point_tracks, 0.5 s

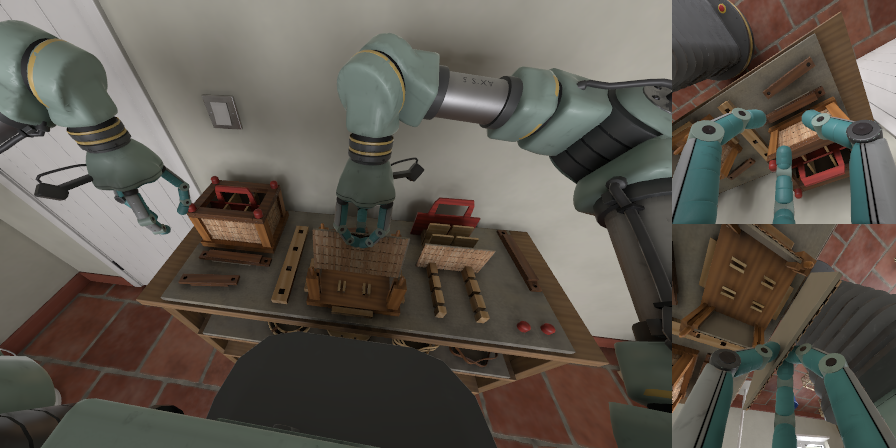R 43 27 403, -2 81 59, -13 58 -80, 1, tips 0 -12 146, 4 5 145, -5 5 145. L -333 -14 436, 1 70 72, -99 -9 10, 44, tips 0 30 146, 26 -15 146, -26 -15 147. Base. Camera 568, 0 -70 -72
0: (366.0, 175.8, 0.333)
1: (359.3, 234.3, 0.412)
2: (358.8, 241.8, 0.395)
3: (0.000, -0.012, 0.146)
4: (0.004, 0.005, 0.145)
5: (-0.005, 0.005, 0.145)
10: (121.6, 160.5, 0.350)
11: (149.2, 214.4, 0.439)
12: (179.1, 217.4, 0.433)
13: (0.000, 0.030, 0.146)
14: (0.026, -0.015, 0.146)
15: (-0.026, -0.015, 0.147)
base: (0.000, 0.000, 0.000)

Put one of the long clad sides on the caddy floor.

0: (367.9, 184.9, 0.344)
1: (359.8, 233.9, 0.438)
2: (359.1, 254.3, 0.392)
3: (0.000, 0.018, 0.125)
4: (-0.027, -0.016, 0.111)
5: (0.027, -0.016, 0.112)
10: (122.2, 160.6, 0.351)
11: (149.8, 214.4, 0.440)
12: (179.5, 217.4, 0.433)
13: (0.000, 0.029, 0.147)
14: (0.025, -0.015, 0.146)
